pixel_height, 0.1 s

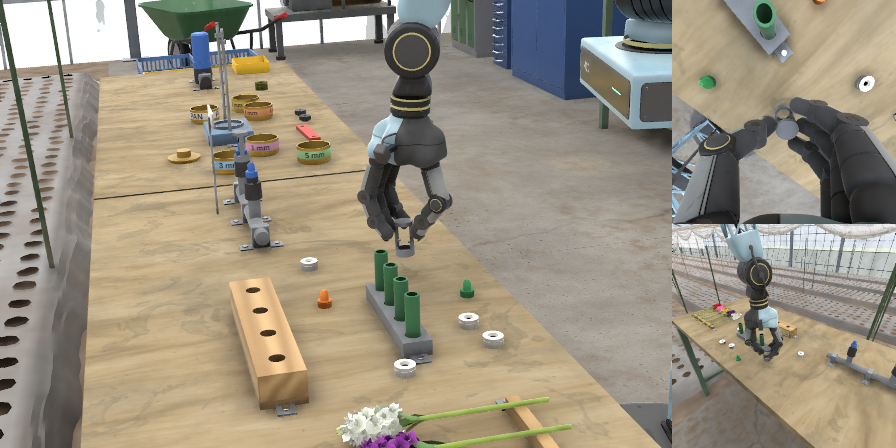R 83 521 1497, -6 100 4, -84 -7 53, 25, tips 0 -22 175, 30 16 177, 0 26 179, -30 17 177. Camera 604, -2 33 95, 100 5 0

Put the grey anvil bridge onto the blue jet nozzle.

R392190133500510500485t500506498i500500500m500490497r500500500
